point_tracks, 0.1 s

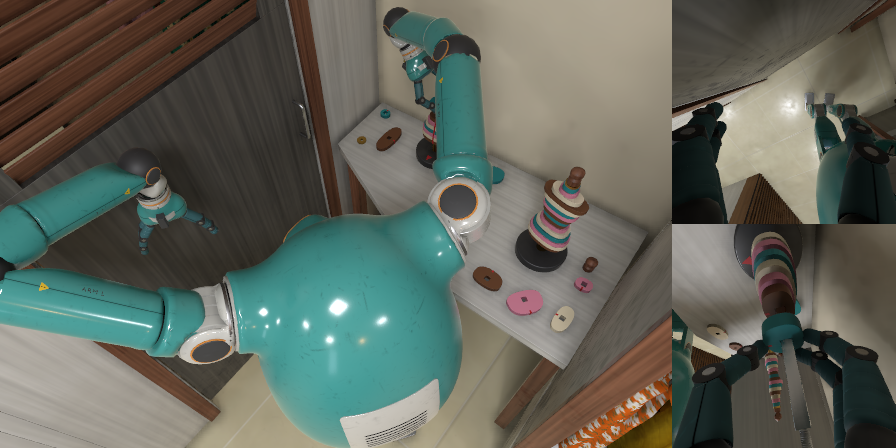R 281 -325 1278, 55 74 39, 74 -65 19, 31, tips 0 -26 145, 12 27 147, -12 19 145. L -338 28 1028, 1 53 85, 96 -24 13, 126, tips 0 75 145, 12 -74 147, -12 -74 147. Base. Camera 1113, -10 -56 -82
0: (419.0, 62.1, 1.231)
1: (433.7, 107.1, 1.273)
2: (447.2, 95.5, 1.282)
3: (0.000, -0.026, 0.145)
4: (0.012, 0.027, 0.147)
5: (-0.012, 0.019, 0.145)
10: (159.5, 204.5, 0.926)
11: (211.5, 227.8, 1.038)
12: (143.0, 244.0, 1.018)
13: (0.000, 0.075, 0.145)
14: (0.012, -0.074, 0.147)
15: (-0.012, -0.074, 0.147)
base: (0.000, 0.000, 0.000)

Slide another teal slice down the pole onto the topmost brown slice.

0: (418.7, 69.7, 1.250)
1: (435.1, 112.1, 1.294)
2: (444.5, 104.0, 1.301)
3: (0.000, -0.019, 0.143)
4: (0.012, 0.015, 0.144)
5: (-0.012, 0.019, 0.146)
10: (159.5, 204.5, 0.926)
11: (211.5, 227.8, 1.038)
12: (143.0, 244.1, 1.018)
